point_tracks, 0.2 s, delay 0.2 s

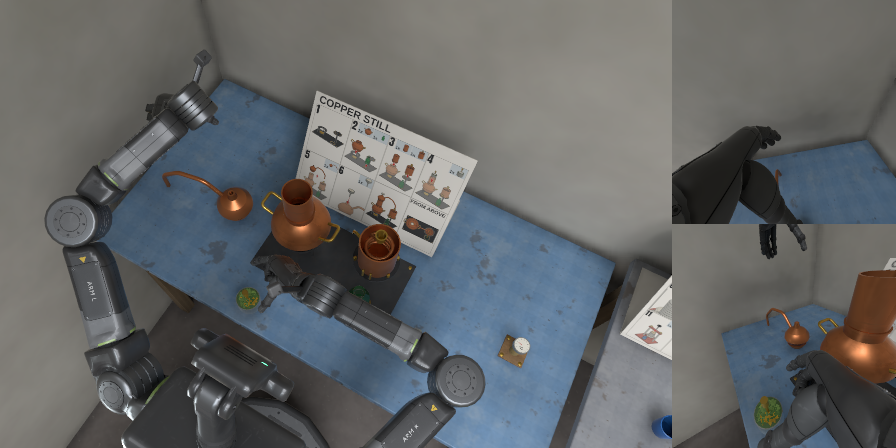R -179 140 1231, -63 45 63, -21 -88 43, 70, tips 15 -11 123, 16 104 124, 6 44 74, -10 40 67, -21 39 60. L -339 -247 1211, 14 7 99, 96 23 -15, 96, tips 15 20 118, 21 -114 120, 4 -114 121, -13 -115 117, -28 -112 97. Base. Camera 1294, 0 -43 -90
0: (287.4, 262.4, 1.156)
1: (260.6, 301.9, 1.212)
2: (254.9, 265.7, 1.250)
3: (0.015, -0.011, 0.123)
4: (0.016, 0.104, 0.124)
5: (0.006, 0.044, 0.074)
6: (-0.010, 0.040, 0.067)
7: (-0.021, 0.039, 0.060)
10: (162.0, 98.5, 1.093)
11: (209.8, 119.8, 1.202)
12: (163.1, 109.5, 1.220)
13: (0.015, 0.020, 0.118)
14: (0.021, -0.114, 0.120)
15: (0.004, -0.114, 0.121)
16: (-0.013, -0.115, 0.117)
17: (-0.028, -0.112, 0.097)
base: (0.000, 0.000, 0.000)

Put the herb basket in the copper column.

0: (279.3, 268.0, 1.176)
1: (252.3, 300.3, 1.239)
2: (248.4, 276.7, 1.264)
3: (0.014, 0.010, 0.125)
4: (0.015, 0.079, 0.125)
5: (0.006, 0.043, 0.074)
10: (162.1, 98.5, 1.093)
11: (209.9, 119.8, 1.203)
12: (163.2, 109.5, 1.220)
14: (0.021, -0.113, 0.120)
15: (0.004, -0.115, 0.121)
16: (-0.013, -0.116, 0.117)
